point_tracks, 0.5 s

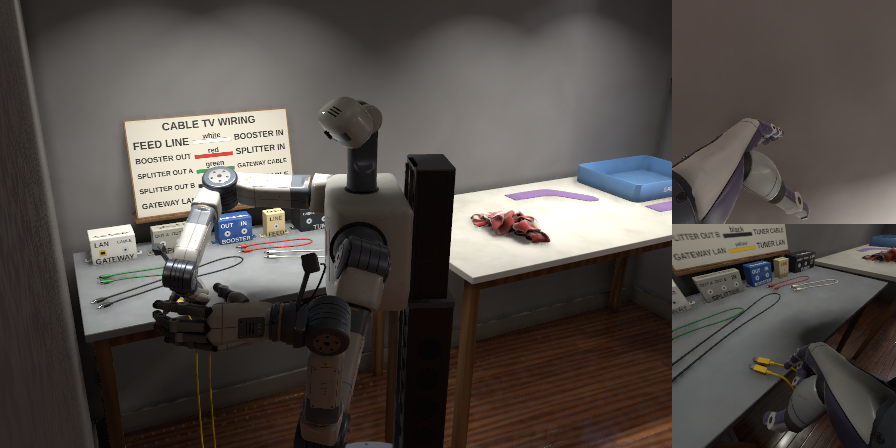R -417 217 1681, -51 66 55, 58 -21 79, 48, tips 15 4 124, 15 90 125, 7 44 74, -10 40 66, -21 39 60. L -229 117 992, -79 -23 57, 61 -19 77, 96, tips 15 12 123, 21 -106 124, 4 -106 125, -13 -107 122, -28 -104 102. Base. Camera 849, 0 -93 -36
0: (196.5, 276.5, 1.615)
1: (168.9, 308.1, 1.654)
2: (188.5, 300.2, 1.708)
3: (0.015, 0.004, 0.124)
4: (0.015, 0.090, 0.125)
5: (0.007, 0.044, 0.074)
6: (-0.010, 0.040, 0.066)
7: (-0.021, 0.039, 0.060)
10: (243.8, 321.6, 0.924)
11: (217.9, 287.4, 1.037)
12: (159.8, 308.2, 0.948)
13: (0.015, 0.012, 0.123)
14: (0.021, -0.106, 0.124)
15: (0.004, -0.106, 0.125)
16: (-0.013, -0.107, 0.122)
17: (-0.028, -0.104, 0.102)
base: (0.000, 0.000, 0.000)

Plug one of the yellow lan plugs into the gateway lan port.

0: (192.2, 276.4, 1.629)
1: (164.9, 307.7, 1.668)
2: (184.4, 300.0, 1.721)
5: (0.007, 0.044, 0.075)
10: (244.0, 321.6, 0.924)
11: (218.0, 287.4, 1.037)
12: (159.9, 308.2, 0.948)
